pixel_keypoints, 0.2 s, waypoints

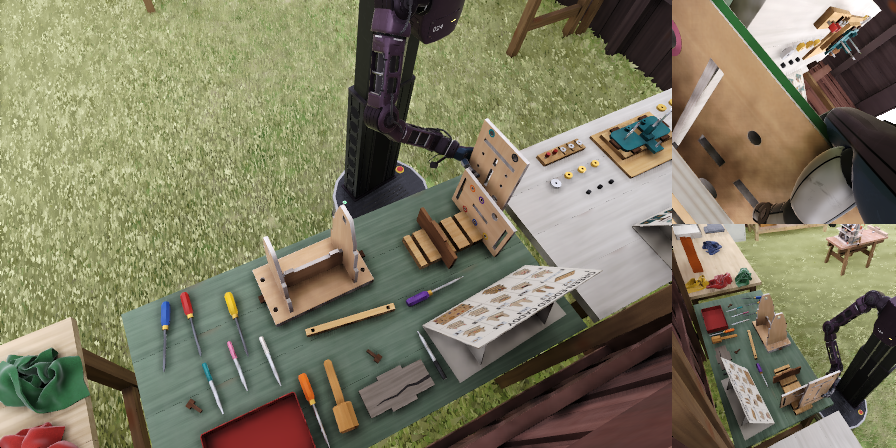R 492 -170 1423, 43 76 -49, 89 -24 40, 36, tips 13 15 104, 18 64 105, 3 64 105, -10 64 102, -23 66 91. Base. Camera 1300, 1 -50 -87

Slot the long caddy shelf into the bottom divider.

R624387500639426502650421499t500505500i500495500m500495500r500495500l500494500 B500500500
